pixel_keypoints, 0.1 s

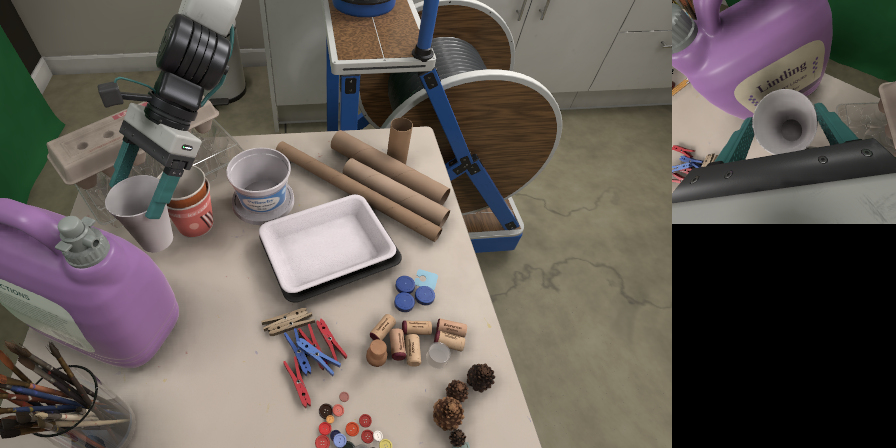R -297 -43 676, -45 86 23, -76 -51 40, 82. Camera 666, 1 -63 -78

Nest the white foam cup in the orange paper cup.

R321305446311447448272399448
